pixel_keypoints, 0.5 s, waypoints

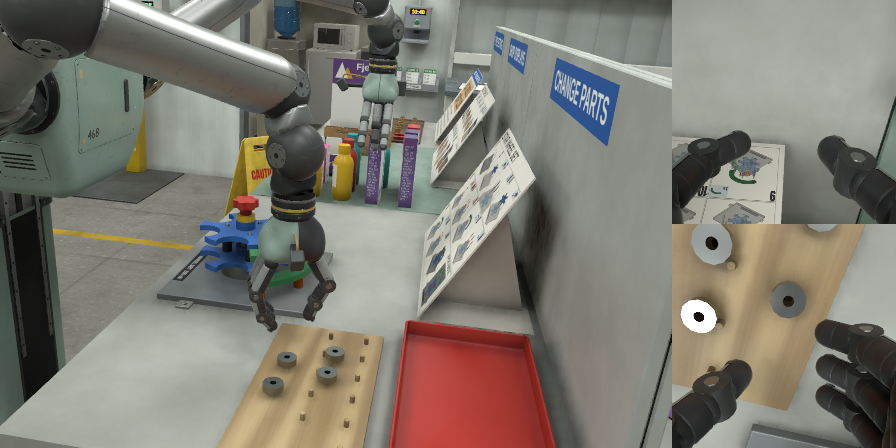R -67 124 880, -6 94 35, -98 2 -22, 39, tips 0 -29 145, 23 27 147, 0 27 147, -23 27 147. L 90 -186 1365, -6 94 33, 16 -31 94, 41, tips 0 30 145, 23 -102 129, 0 -28 146, -23 -100 131. Base. Camera 495, 6 -94 -34

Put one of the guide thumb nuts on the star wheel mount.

R456551475474664482430674469t500500500i500500500m500500500r500500500 L544292500541370503538379498t500499500i500501500m500500500r500497497 B500500500
